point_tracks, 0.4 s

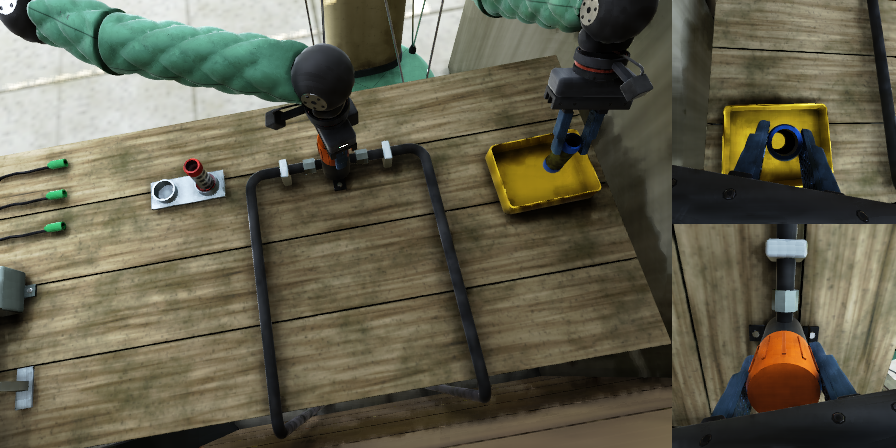R -4 -137 816, 7 31 95, -41 -86 31, 53. L 382 -128 728, 3 77 64, -100 -2 8, 31. Camera 809, -6 -32 -95
0: (327.4, 111.8, 0.702)
1: (341.3, 164.2, 0.804)
2: (325.0, 132.2, 0.827)
10: (594.4, 72.0, 0.652)
11: (553.3, 144.5, 0.730)
12: (585.6, 144.8, 0.726)

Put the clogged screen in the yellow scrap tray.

0: (326.8, 110.9, 0.698)
1: (343.2, 168.8, 0.797)
2: (322.5, 126.6, 0.827)
10: (583.5, 86.4, 0.683)
11: (548.1, 154.3, 0.761)
12: (572.4, 154.6, 0.759)
